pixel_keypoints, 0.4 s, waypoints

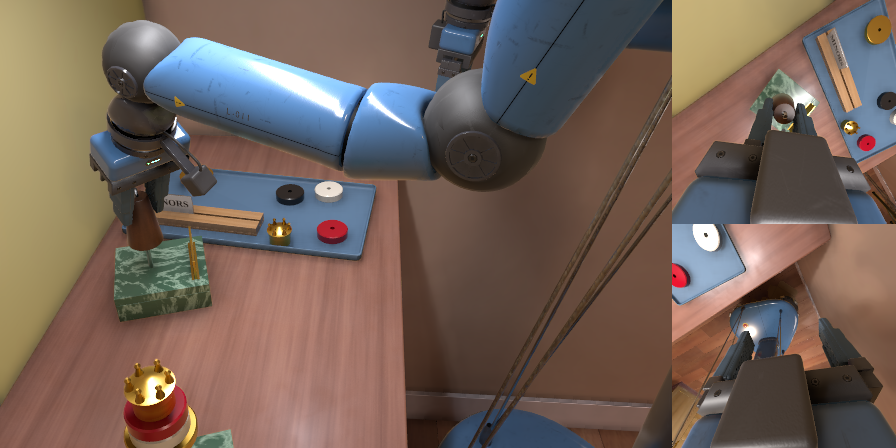R 178 -195 969, -9 79 61, 38 -54 75, 94. L -240 -23 753, -27 58 77, 74 -39 55, 31. Camera 561, 1 -81 -58

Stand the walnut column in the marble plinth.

R628201500 L313420535323502526296521536
